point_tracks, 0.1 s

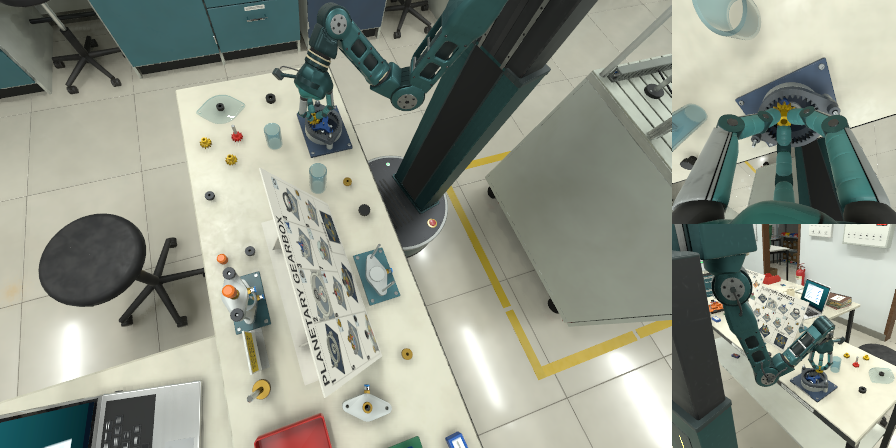R -64 -318 872, -7 38 92, 60 -72 34, 10, tips 0 -14 152, 12 7 152, -12 7 151. Base. Camera 787, 6 -37 -93
0: (312.8, 78.5, 0.762)
1: (309.4, 115.8, 0.867)
2: (316.0, 109.5, 0.878)
3: (0.000, -0.014, 0.152)
4: (0.012, 0.007, 0.152)
5: (-0.012, 0.007, 0.151)
base: (0.000, 0.000, 0.000)

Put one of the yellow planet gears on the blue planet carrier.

0: (312.9, 81.4, 0.770)
1: (310.5, 116.9, 0.877)
2: (314.9, 112.8, 0.884)
3: (0.000, -0.002, 0.147)
4: (-0.001, -0.001, 0.144)
5: (0.001, -0.002, 0.143)
